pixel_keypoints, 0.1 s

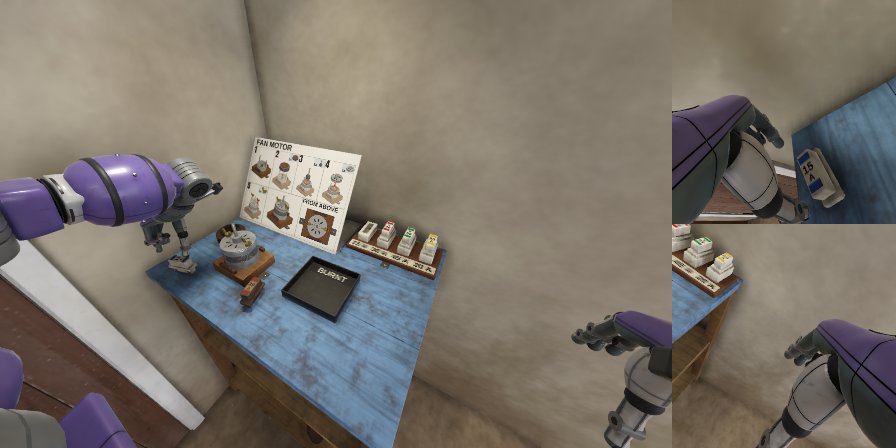R 312 185 264, 0 82 57, 52 -48 70, 96, tips 15 -12 123, 21 106 124, 4 106 125, -13 107 122. L -425 67 580, -6 94 34, 97 13 -19, 45, tips 15 -6 125, 15 -88 126, 6 -43 74, -10 -41 66. Base. Head 31 35. Camera 1286, 0 -82 -57

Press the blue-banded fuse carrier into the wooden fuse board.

R850645500 L327472501349541501325534504t500501500i500499500m500500499r500500499 B500500500
